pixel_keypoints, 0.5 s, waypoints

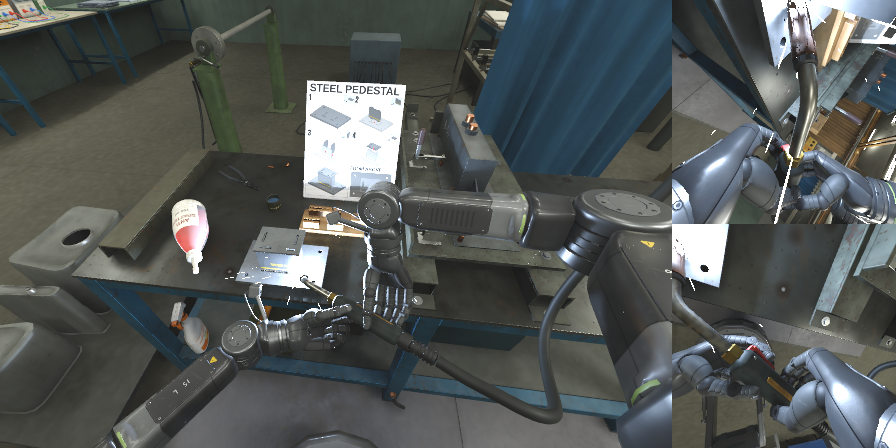R 69 182 527, -24 95 -19, 50 29 82, 31, tips 14 23 125, 20 68 126, 4 69 125, -13 70 122, -28 66 109. L 34 172 559, 84 -40 -36, -49 -29 -82, 37, tips 15 -17 124, 24 -69 125, 7 -69 124, -9 -41 58, -21 -41 53. Base. Head -8 42. Camera 610, 0 -71 -70

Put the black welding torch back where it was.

R547549502530641511538642488t504542481i500473490m501485494r501493498l499495499 L466650501509626515519626493t505455483i497522492m498522491r500500499l500499499 B500500500 E500498
